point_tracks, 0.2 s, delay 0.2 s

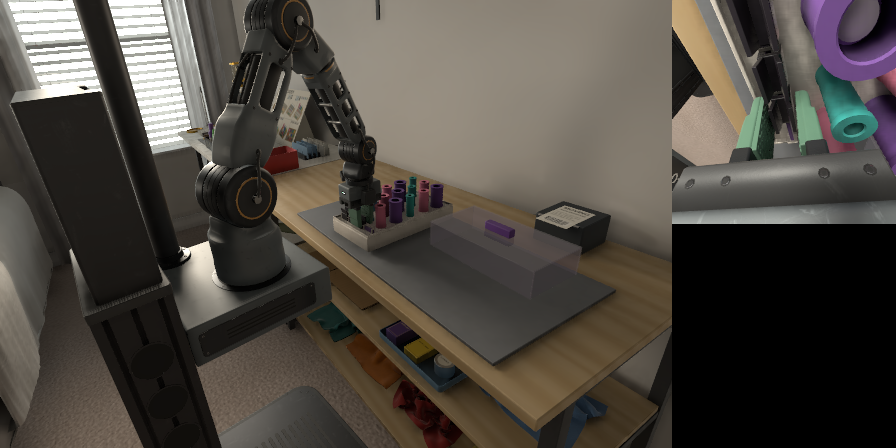R 67 -12 1032, 8 90 42, 85 -28 44, 24. Base. Camera 510, -8 -90 -43
0: (358.0, 174.7, 0.981)
1: (353.6, 220.7, 1.022)
2: (367.3, 216.1, 1.041)
base: (0.000, 0.000, 0.000)

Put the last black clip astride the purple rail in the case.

0: (356.5, 148.6, 0.956)
1: (352.1, 196.9, 0.997)
2: (366.1, 192.5, 1.017)
